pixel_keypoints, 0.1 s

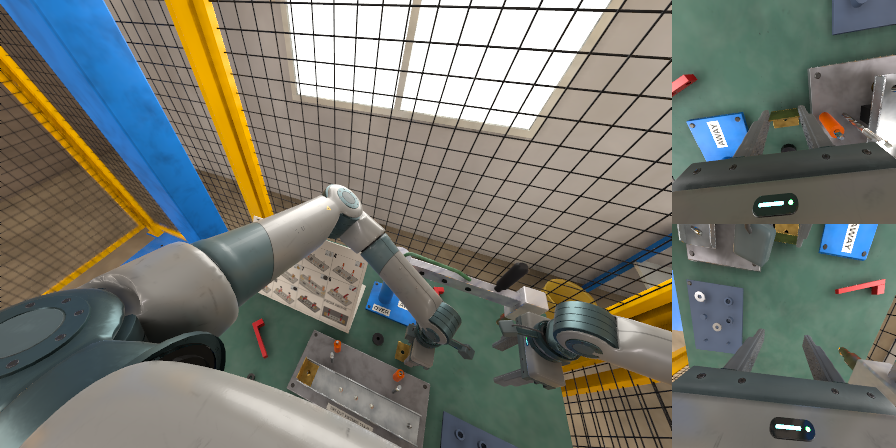R 416 352 567, 0 68 73, 40 -67 62, 72. L 230 393 688, 0 68 73, -40 67 -62, 53. Base. Camera 1668, 0 -68 -73

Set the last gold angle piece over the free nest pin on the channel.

R692687500 L590667425576703437580669432 B500500500
